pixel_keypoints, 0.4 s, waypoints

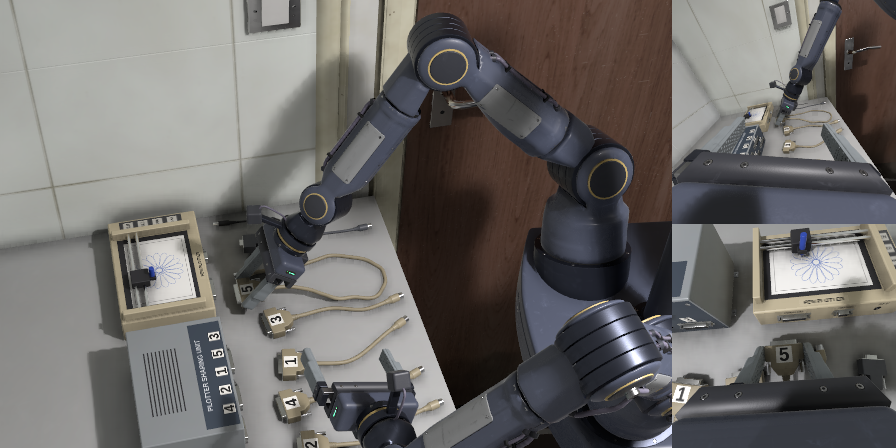R -150 109 1897, -60 65 47, -23 -70 68, 54. L 16 187 1552, -32 -55 77, 91 5 42, 110. Camera 1468, 2 -70 -71

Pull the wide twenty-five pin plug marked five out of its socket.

R452532503415619505408578501 L541788500552700500468699500
